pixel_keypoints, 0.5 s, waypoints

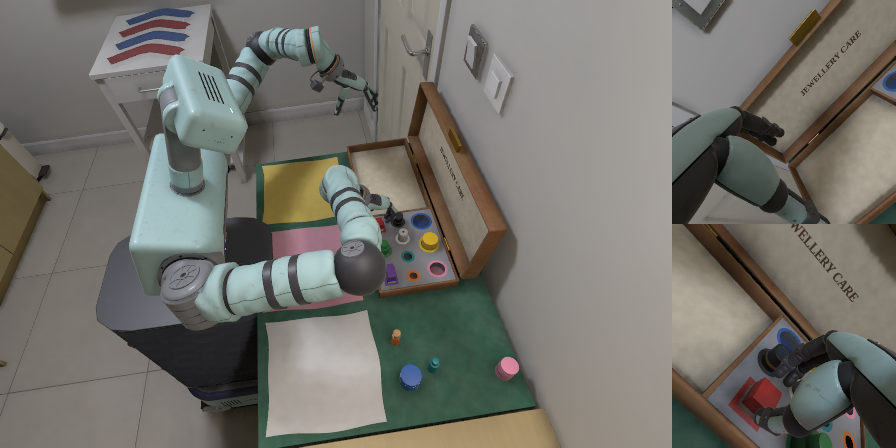R 113 -14 1021, 8 58 81, 98 -18 3, 34, tips 13 16 104, 18 63 105, 4 63 105. L 52 -300 999, 7 60 80, -99 14 -3, 81, tips 13 10 103, 18 -89 104, 3 -90 105. Base. Camera 883, -7 -60 -80

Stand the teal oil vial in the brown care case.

R549455429537503436559499435t500500500i500500500m500499500 L517265500500332500537324500
